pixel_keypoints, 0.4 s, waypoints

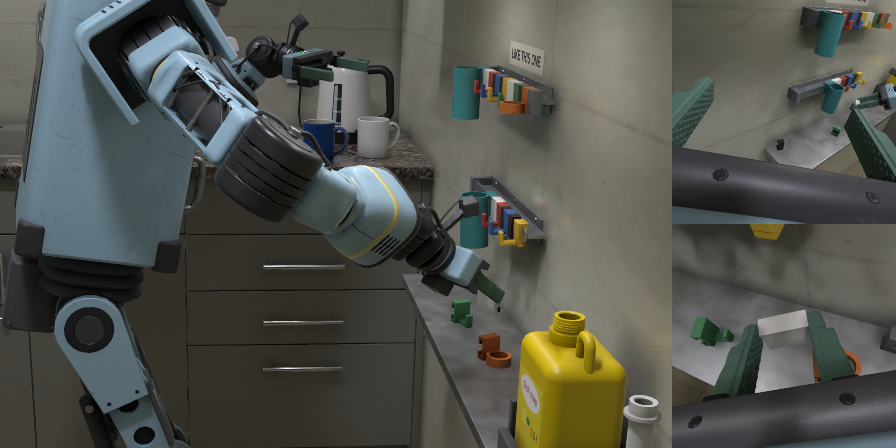R 227 100 1489, 65 46 61, 58 22 -78, 39. L 19 -310 1975, 81 23 -55, -59 28 -76, 110. Base. Camera 572, 2 -97 -25

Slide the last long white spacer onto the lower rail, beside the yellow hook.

R607470471663531448675544446 L462259500 B500500500
